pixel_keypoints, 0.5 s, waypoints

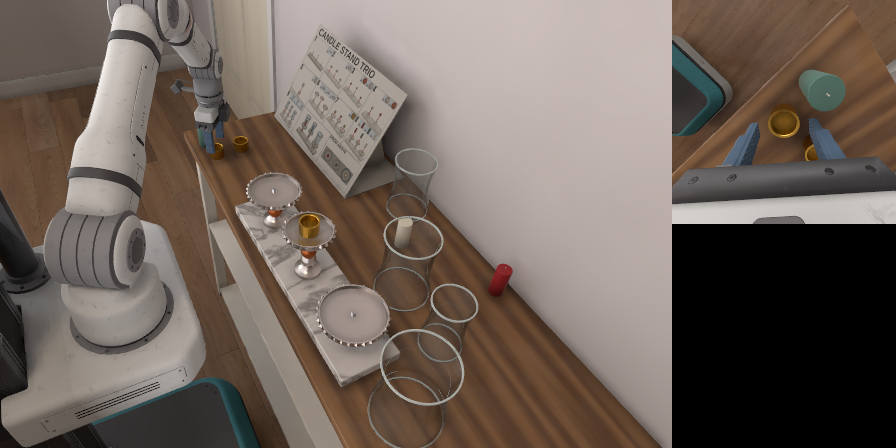R -325 -223 1363, -6 71 70, 17 -69 71, 62. Base. Camera 865, 6 -71 -70

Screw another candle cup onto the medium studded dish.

R375332515375401515385376514
